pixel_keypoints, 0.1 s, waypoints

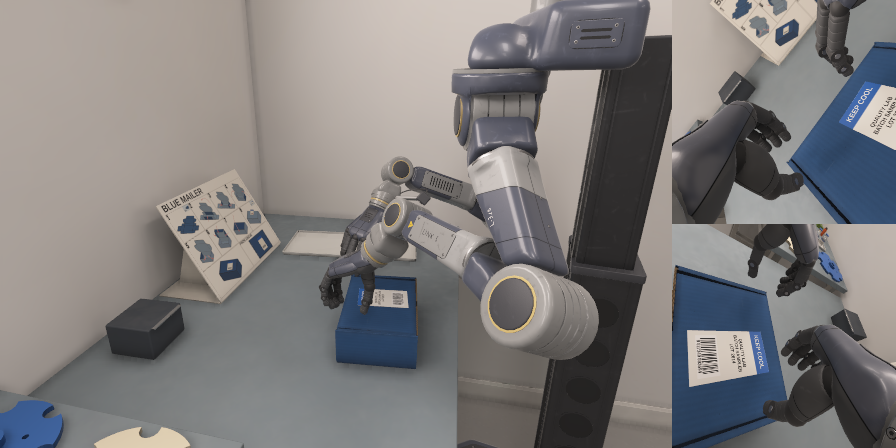R 76 98 1035, -1 93 36, -71 25 -66, 61, tips 15 10 125, 21 89 125, 4 83 126, -13 82 122, -28 84 110. L 29 160 879, -3 94 35, 84 21 -50, 43, tips 15 -15 125, 21 -73 125, 4 -73 126, -13 -72 122, -28 -75 110. Base. Camera 1388, -3 -94 -35

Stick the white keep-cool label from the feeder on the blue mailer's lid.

R543441603554504584524509609t500495500i501500500m500506500r500505500l501506499 L482533378498632389455610390t500509499i500484500m500484499r500484500l500485499 B499500500
